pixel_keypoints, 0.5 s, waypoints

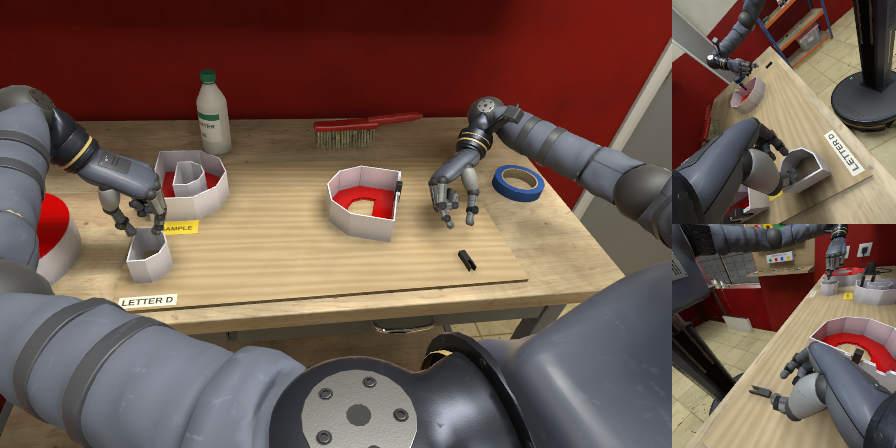R 233 -7 805, 16 99 -1, -96 15 -25, 13, tips 15 27 124, 15 67 125, 6 43 74, -10 41 66, -21 39 60. L -311 7 690, -7 74 67, -99 5 -16, 11, tips 15 -28 125, 16 -65 126, 7 -44 74, -10 -40 66, -21 -39 60. Base. Camera 587, 6 -74 -67

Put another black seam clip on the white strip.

R612399499629492499615495500t500500500i500500500m500501500r500500499l500500500 L288413500269508490345502510t500540498i507460499m499444551r500500500l500500500 B500500500
